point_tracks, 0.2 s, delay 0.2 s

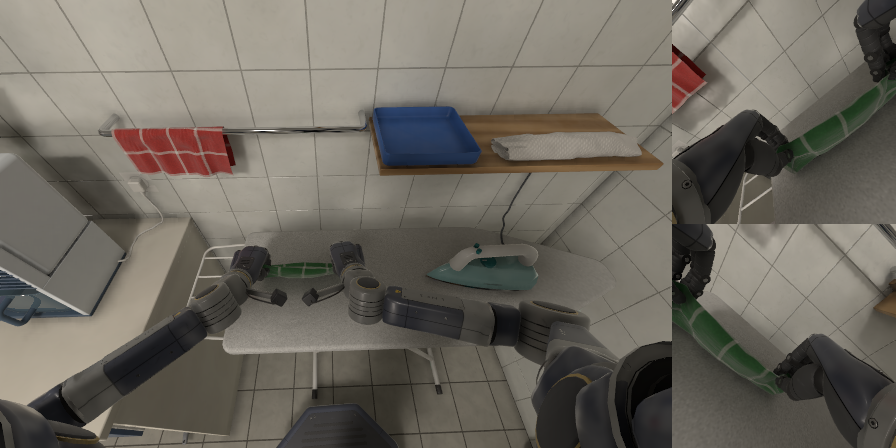R 5 110 720, -7 35 93, -20 -92 33, 0, tips 14 42 123, 23 51 126, 3 49 125, -12 52 120, -27 48 109. L -186 119 710, 2 36 93, -7 93 -36, 0, tips 17 -44 123, 19 -56 126, 5 -50 124, -12 -44 120, -27 -53 109. Base. Camera 1583, 0 -64 -77
0: (340.6, 252.6, 0.608)
1: (337.5, 267.3, 0.717)
2: (335.9, 260.1, 0.724)
3: (0.014, 0.042, 0.123)
4: (0.023, 0.051, 0.126)
5: (0.003, 0.049, 0.125)
6: (-0.012, 0.052, 0.120)
7: (-0.027, 0.048, 0.109)
10: (250.8, 256.9, 0.598)
11: (264.3, 271.7, 0.707)
12: (265.5, 264.2, 0.714)
13: (0.017, -0.044, 0.123)
14: (0.019, -0.056, 0.126)
15: (0.005, -0.050, 0.124)
16: (-0.012, -0.044, 0.120)
17: (-0.027, -0.053, 0.109)
base: (0.000, 0.000, 0.000)

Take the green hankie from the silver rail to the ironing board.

0: (341.4, 265.6, 0.608)
1: (338.1, 278.2, 0.716)
2: (336.6, 270.7, 0.723)
3: (0.018, 0.068, 0.111)
4: (0.019, 0.033, 0.118)
5: (0.005, 0.041, 0.121)
7: (-0.028, 0.048, 0.109)
10: (250.7, 270.1, 0.595)
11: (264.4, 282.1, 0.704)
12: (265.6, 274.4, 0.711)
13: (0.018, -0.065, 0.112)
14: (0.019, -0.038, 0.119)
15: (0.005, -0.044, 0.121)
